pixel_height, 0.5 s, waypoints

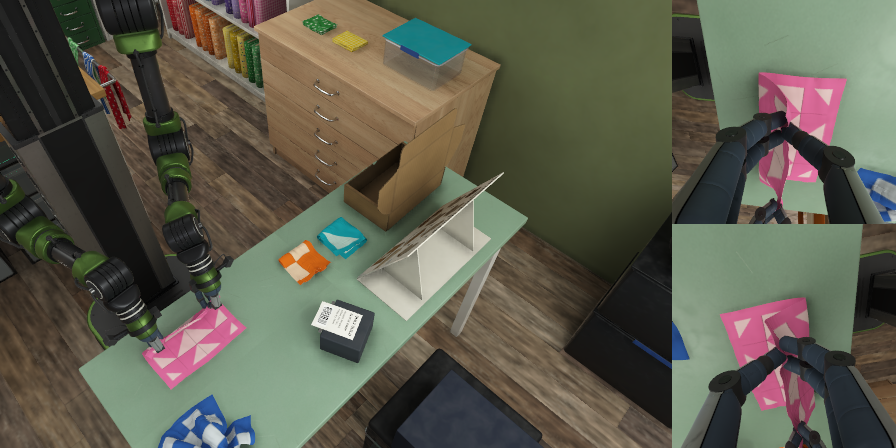R -419 1116 547, 1 100 9, -64 -6 76, 0, tips 0 -5 145, 12 4 146, -12 5 146. L -306 1115 657, -9 100 -1, 70 6 -71, 0, tips 0 3 146, 12 -5 148, -12 -6 148. Base. Camera 1204, 2 77 64, 100 -2 0

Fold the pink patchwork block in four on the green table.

R174366048527500522500t500511495i500492496m500492497 L226326049526500524500t500486493i500514493m500514494 B500500500
